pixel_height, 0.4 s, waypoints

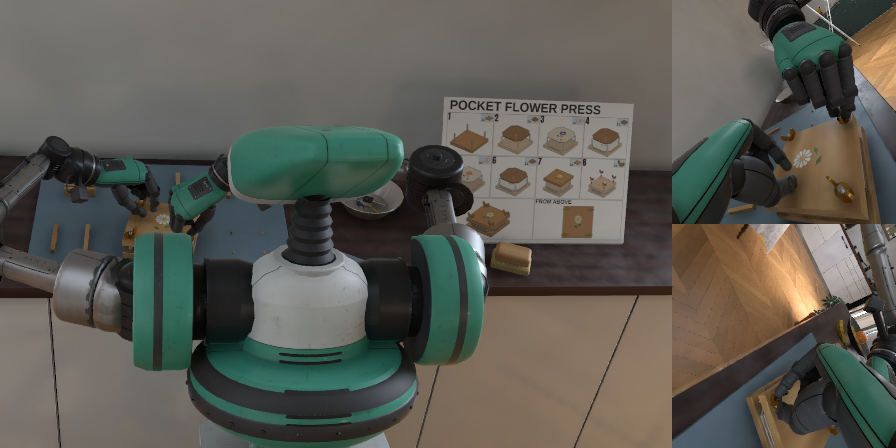R -143 1112 1403, -14 97 20, -85 -1 -53, 0, tips 8 36 123, 17 53 124, 7 45 63, -10 43 56, -22 42 51. L -228 1112 1477, 36 92 17, -83 40 -39, 0, tips 15 -37 124, 16 -57 125, 6 -44 74, -10 -40 66, -21 -39 59. Base. Camera 1184, 7 60 80, 99 -12 0

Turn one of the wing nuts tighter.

R186237067500527498501t507505499i499499500m500499501r500499501l500500500 L146212061499500500519t500520502i500499500m500500500r500500500l500500500 B500500500
